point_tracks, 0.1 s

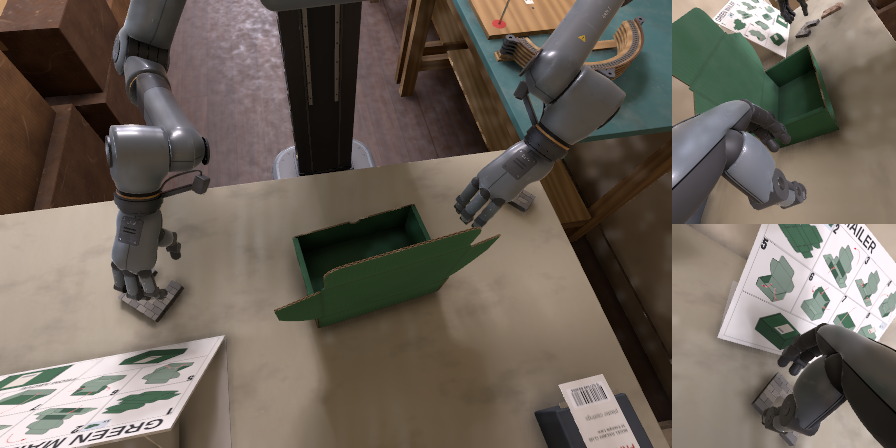R -295 83 662, -1 48 88, -25 85 -47, 54, tips 17 12 123, 27 82 124, 6 82 124, -16 83 121. L 258 -40 690, -1 46 89, 80 -53 28, 52, tips 17 -12 124, 27 -81 125, 6 -81 124, -16 -81 121. Base. Camera 1520, 1 -46 -89
0: (132.9, 240.1, 0.557)
1: (174.0, 252.0, 0.679)
2: (154.2, 290.7, 0.645)
3: (0.017, 0.012, 0.123)
4: (0.027, 0.082, 0.124)
5: (0.006, 0.082, 0.124)
6: (-0.016, 0.083, 0.121)
10: (505.1, 160.7, 0.583)
11: (491.7, 190.7, 0.700)
12: (464.0, 211.2, 0.680)
13: (0.017, -0.012, 0.124)
14: (0.027, -0.081, 0.125)
15: (0.006, -0.081, 0.124)
16: (-0.016, -0.081, 0.121)
base: (0.000, 0.000, 0.000)

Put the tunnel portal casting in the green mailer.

0: (101.3, 255.9, 0.555)
1: (150.8, 265.0, 0.677)
2: (123.8, 302.6, 0.645)
3: (0.017, 0.011, 0.123)
5: (0.006, 0.083, 0.124)
10: (505.0, 160.8, 0.583)
11: (491.6, 190.7, 0.700)
12: (463.8, 211.3, 0.680)
14: (0.026, -0.081, 0.125)
16: (-0.015, -0.081, 0.121)
